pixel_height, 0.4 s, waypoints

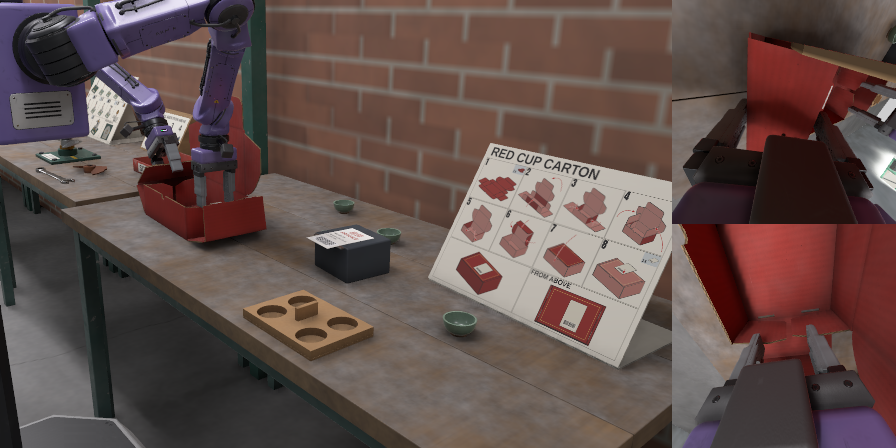R -276 420 1471, -2 100 -1, 77 2 64, 62. L -431 414 1679, 35 82 -46, 50 -58 -65, 94. Base. Camera 509, 1 31 95, 100 -2 0

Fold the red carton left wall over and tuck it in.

R214201083500500501503 L175171110486500490500 B500500500
